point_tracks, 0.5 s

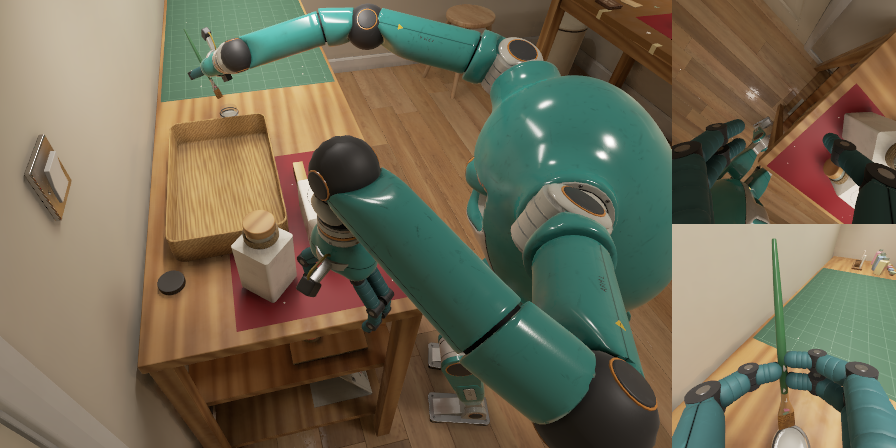R -353 -419 1185, -55 -16 82, 74 -55 39, 2, tips 0 -11 129, 12 8 131, -12 9 130. L 9 105 617, 0 68 74, -80 -44 40, 85, tips 0 52 145, 12 -50 146, -12 -51 147. Base. Camera 1542, 0 -68 -74
0: (219.0, 61.7, 1.087)
1: (200.5, 69.5, 1.181)
2: (207.6, 66.1, 1.189)
3: (0.000, -0.011, 0.129)
4: (0.012, 0.008, 0.131)
5: (-0.012, 0.009, 0.130)
10: (342.1, 243.0, 0.528)
11: (312.1, 279.6, 0.638)
12: (372.7, 317.5, 0.595)
13: (0.000, 0.052, 0.145)
14: (0.012, -0.050, 0.146)
15: (-0.012, -0.051, 0.147)
base: (0.000, 0.000, 0.000)

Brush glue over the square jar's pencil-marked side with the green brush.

0: (229.2, 82.0, 1.117)
1: (210.9, 87.5, 1.212)
2: (217.2, 84.4, 1.220)
3: (0.000, 0.004, 0.119)
4: (0.012, -0.006, 0.122)
5: (-0.012, -0.003, 0.124)
10: (341.9, 242.7, 0.529)
11: (311.8, 279.3, 0.638)
12: (372.6, 317.2, 0.596)
14: (0.012, -0.051, 0.146)
15: (-0.012, -0.051, 0.146)
